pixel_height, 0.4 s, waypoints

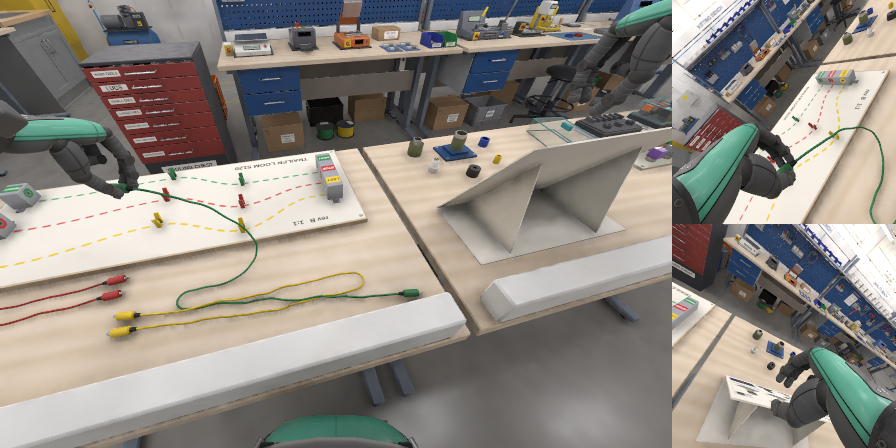R 367 139 377, -1 99 10, 0 -10 99, 24, tips 15 27 125, 23 66 126, 6 67 126, -10 40 66, -22 39 59. L -344 247 319, 1 100 8, -20 8 -98, 9, tips 15 -35 124, 24 -58 125, 6 -59 125, -10 -43 56, -22 -41 51. Base. Head 0 42. Camera 471, 0 73 69, 100 0 0

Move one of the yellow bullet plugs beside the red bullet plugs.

R590099332500500500501t500499500i500500500m500500500r500500500l500500500 L120184223500500500491t500484494i499507498m500509496r500500500l501500500 B509602503
